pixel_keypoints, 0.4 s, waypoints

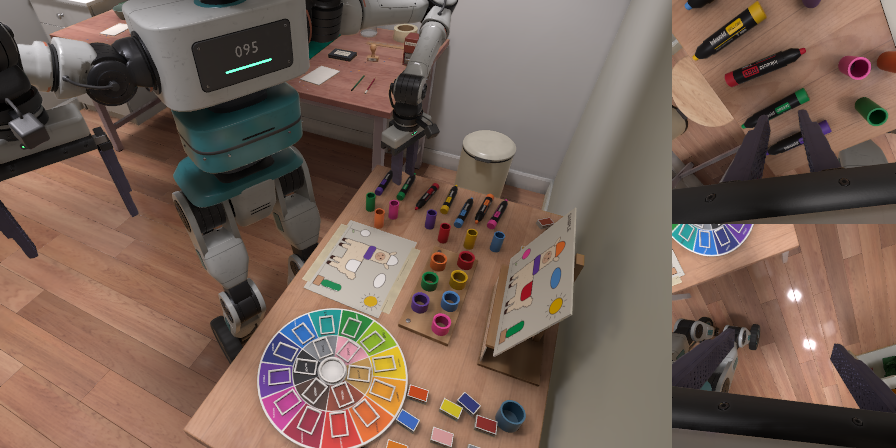R -368 3 615, 2 72 70, -81 42 -41, 128. L 180 -131 1134, 7 65 76, -75 54 -39, 38. Base. Camera 759, -2 -72 -70

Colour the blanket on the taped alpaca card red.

R205399499298470500191535499 L585365512576436486578419506 B499500500
